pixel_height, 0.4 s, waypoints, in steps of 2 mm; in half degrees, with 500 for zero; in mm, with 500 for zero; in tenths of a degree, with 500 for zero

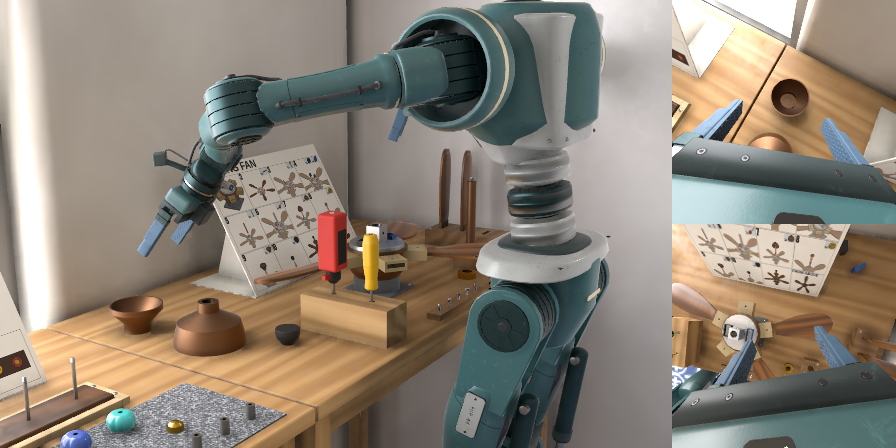R 133 257 1955, -34 94 6, 17 0 99, 82. L -321 397 1535, -57 81 14, 31 6 95, 110. Base. Camera 1358, 0 23 97, 100 1 0

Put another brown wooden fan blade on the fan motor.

R395132550 L134286433509453519500 B500500500
